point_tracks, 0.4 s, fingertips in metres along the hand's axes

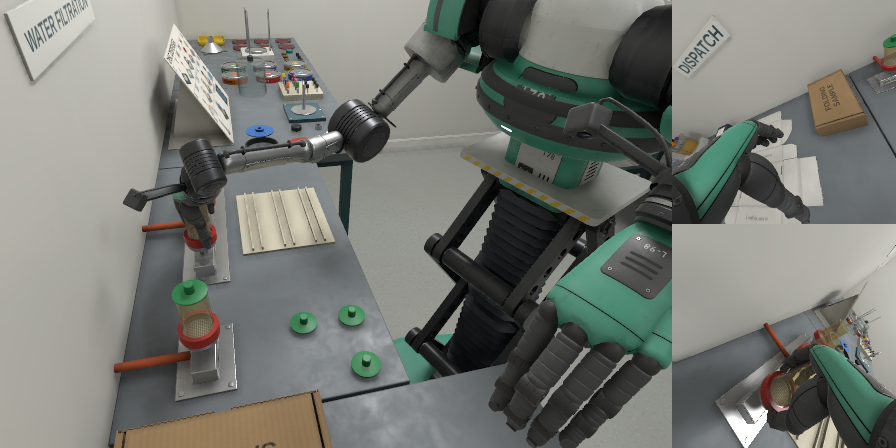R -264 15 794, 2 76 65, -58 -52 62, 56, tips 14 11 124, 21 82 125, 4 82 126, -12 76 122, -28 78 109. L 180 120 348, -4 80 59, 82 -31 48, 96, tips 15 12 123, 21 -106 124, 4 -106 125, -13 -107 122, -28 -104 102. Camera 585, 3 -80 -60
0: (180.5, 179.0, 0.715)
1: (204.8, 241.7, 0.771)
2: (189.7, 220.5, 0.817)
3 thumb: (0.014, 0.011, 0.124)
4 index: (0.021, 0.082, 0.125)
5 middle: (0.004, 0.082, 0.126)
6 ring: (-0.012, 0.076, 0.122)
7 little: (-0.028, 0.078, 0.109)
10: (612.1, 258.7, 0.277)
11: (586.4, 335.9, 0.376)
12: (506.7, 402.8, 0.320)
13 thumb: (0.015, 0.012, 0.123)
14 index: (0.021, -0.106, 0.124)
15 middle: (0.004, -0.106, 0.125)
16 ring: (-0.013, -0.107, 0.122)
17 little: (-0.028, -0.104, 0.102)

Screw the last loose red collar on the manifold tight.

0: (182.9, 178.2, 0.712)
1: (215.4, 236.0, 0.780)
2: (179.0, 223.3, 0.804)
3 thumb: (0.014, 0.006, 0.124)
4 index: (0.021, 0.086, 0.125)
5 middle: (0.004, 0.087, 0.126)
6 ring: (-0.013, 0.084, 0.122)
7 little: (-0.028, 0.086, 0.109)
10: (612.3, 258.2, 0.277)
11: (586.5, 335.6, 0.376)
12: (506.9, 402.3, 0.320)
